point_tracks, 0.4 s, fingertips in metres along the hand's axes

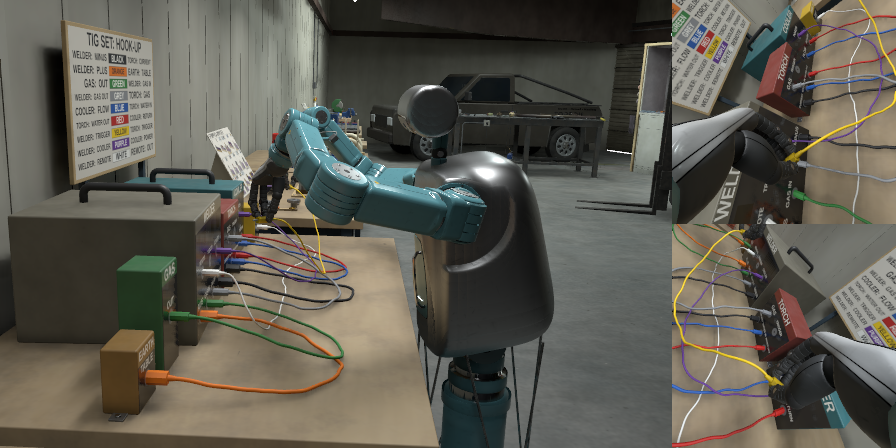R -142 -119 1948, -8 96 25, -74 11 -67, 8, tips 15 33 124, 24 56 126, 6 57 125. L -159 -18 1476, -8 100 4, 72 9 -69, 8, tips 14 -33 124, 25 -56 126, 6 -57 125. Base. Camera 1324, 3 -98 -21
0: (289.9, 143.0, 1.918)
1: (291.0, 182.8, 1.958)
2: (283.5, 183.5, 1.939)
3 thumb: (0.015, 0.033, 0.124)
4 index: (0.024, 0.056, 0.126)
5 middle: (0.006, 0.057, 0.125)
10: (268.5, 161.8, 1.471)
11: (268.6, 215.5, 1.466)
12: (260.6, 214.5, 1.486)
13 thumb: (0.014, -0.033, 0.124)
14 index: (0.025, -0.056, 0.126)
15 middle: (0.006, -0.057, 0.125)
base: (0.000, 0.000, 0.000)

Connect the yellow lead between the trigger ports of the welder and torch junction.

0: (284.8, 145.4, 1.836)
1: (284.0, 186.9, 1.873)
2: (280.0, 187.8, 1.856)
3 thumb: (0.018, 0.053, 0.117)
4 index: (0.021, 0.044, 0.122)
5 middle: (0.005, 0.048, 0.121)
10: (266.6, 162.3, 1.458)
11: (262.6, 216.1, 1.452)
12: (259.1, 215.6, 1.469)
13 thumb: (0.016, -0.054, 0.117)
14 index: (0.021, -0.045, 0.121)
15 middle: (0.005, -0.047, 0.121)
